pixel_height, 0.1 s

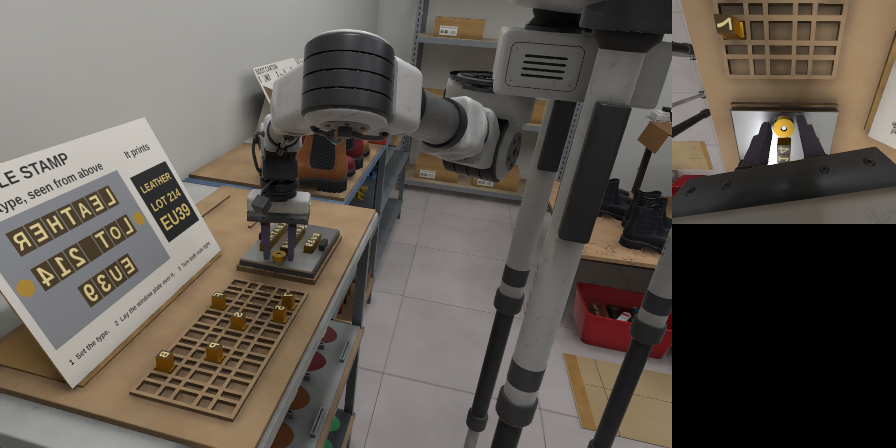R -83 447 827, 1 100 0, -100 1 2, 35. Base. Camera 502, 3 42 91, 100 -6 0

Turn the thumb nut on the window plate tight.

R278252055500499500480 B500500500
